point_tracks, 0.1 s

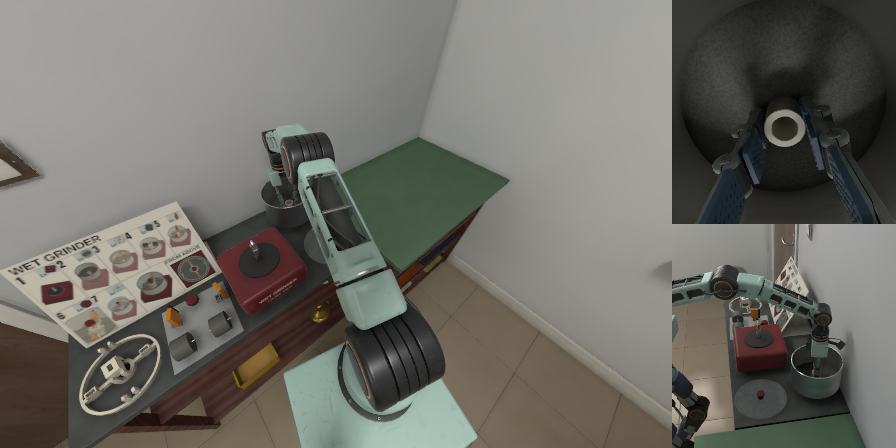R -197 -87 940, 2 67 75, 91 -32 27, 33. Base. Camera 713, 0 -67 -75
0: (282.8, 179.1, 0.851)
1: (282.0, 204.2, 0.933)
2: (294.2, 200.5, 0.947)
base: (0.000, 0.000, 0.000)

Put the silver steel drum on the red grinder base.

0: (282.5, 178.1, 0.846)
1: (285.7, 202.3, 0.933)
2: (290.3, 200.8, 0.938)
